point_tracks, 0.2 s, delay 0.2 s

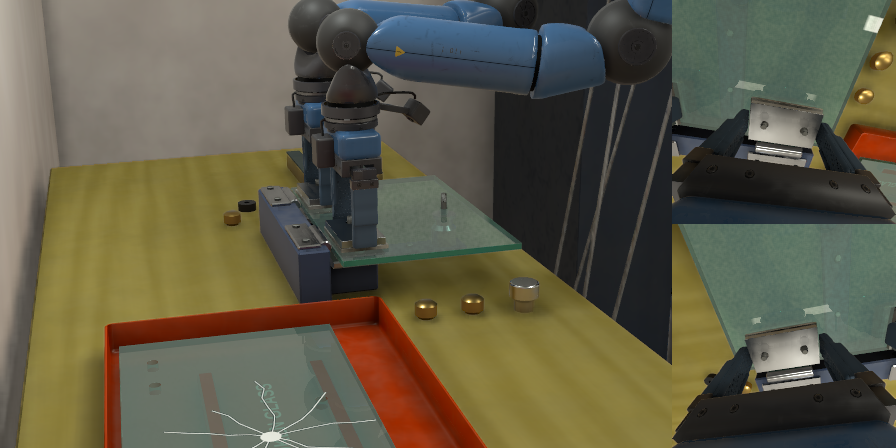R -19 -52 1451, 3 96 29, 23 28 -93, 94. L 22 1 1274, 3 96 29, 23 28 -93, 94. Base. Camera 454, -3 -96 -30
0: (318.1, 100.1, 1.415)
1: (312.6, 175.6, 1.504)
2: (330.0, 195.8, 1.398)
10: (350.2, 127.6, 1.238)
11: (364.7, 237.6, 1.220)
12: (342.1, 211.4, 1.327)
base: (0.000, 0.000, 0.000)

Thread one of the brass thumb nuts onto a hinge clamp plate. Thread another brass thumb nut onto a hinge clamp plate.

0: (312.4, 79.8, 1.416)
1: (310.1, 159.6, 1.485)
2: (321.1, 171.7, 1.416)
10: (356.0, 106.7, 1.219)
11: (366.5, 213.4, 1.220)
12: (351.0, 197.2, 1.289)
